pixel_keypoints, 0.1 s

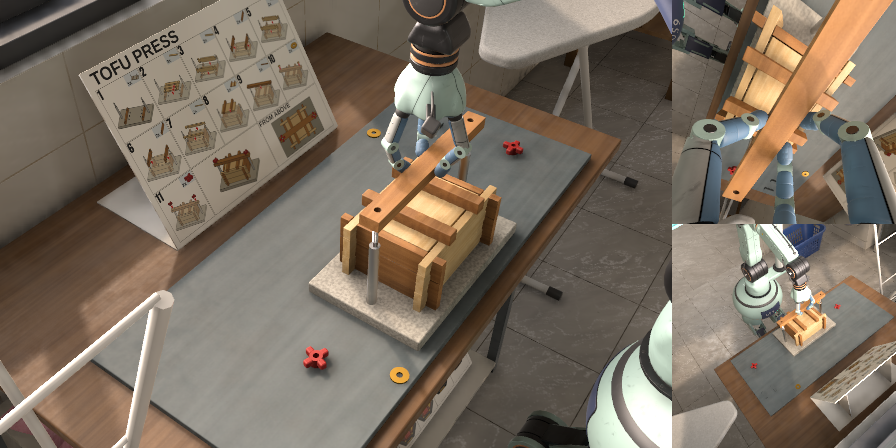R 119 -88 1051, -1 75 67, -82 -39 42, 36, tips 0 -27 146, 21 14 146, -22 14 146. Base. Camera 848, 1 -74 -68

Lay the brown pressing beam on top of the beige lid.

R593297503598416506572400500t500511496i497493498m503493498 B500500500
